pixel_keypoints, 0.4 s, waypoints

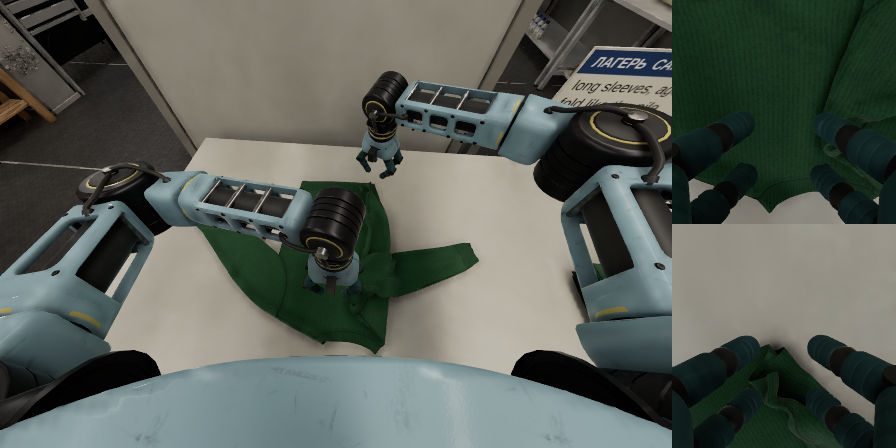R 118 -160 622, 12 32 94, 85 46 -27, 27, tips 19 -22 131, 19 22 131, -19 22 131, -19 -22 131. L -4 119 455, -1 54 84, 100 8 -4, 33, tips 18 25 131, 19 -25 131, -19 -25 131, -19 25 131. Base. Head 0 57. Camera 527, 0 -54 -84

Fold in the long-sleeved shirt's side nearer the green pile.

R540375512529412508542415522t500501500i500499500m500499500r500500500 L516556510524592507501589508t500501500i500500500m500500499r500500500 B500500500
